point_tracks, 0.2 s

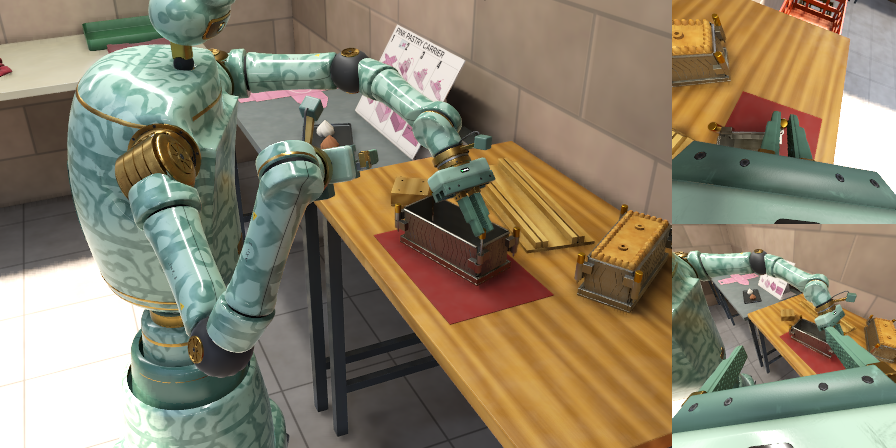R -1 -94 1097, 27 -16 95, 95 -12 -29, 110. L 267 6 1303, 37 91 -18, -87 27 -40, 11. Base. Camera 799, -4 -87 -50
0: (310.1, 168.3, 0.983)
1: (294.6, 167.8, 1.116)
2: (374.8, 155.1, 1.077)
10: (454.9, 167.4, 1.324)
11: (474.4, 228.8, 1.296)
12: (487.9, 224.1, 1.309)
base: (0.000, 0.000, 0.000)

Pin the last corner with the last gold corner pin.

0: (310.1, 168.3, 0.983)
1: (294.7, 167.8, 1.116)
2: (374.9, 155.1, 1.078)
10: (454.1, 169.9, 1.326)
11: (476.0, 230.4, 1.300)
12: (484.7, 227.4, 1.308)
base: (0.000, 0.000, 0.001)
